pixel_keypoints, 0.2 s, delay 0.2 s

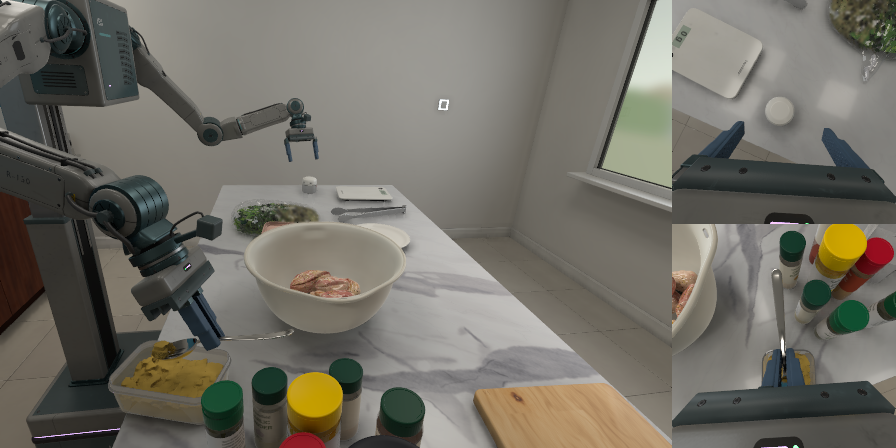R -175 160 511, 42 88 24, -7 29 -95, 6. L -136 -280 1525, 16 99 4, -88 16 -45, 110. Camera 462, 5 -93 -38

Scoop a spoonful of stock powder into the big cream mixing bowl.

R310584522378664496371676509 L462358500453402500481398500
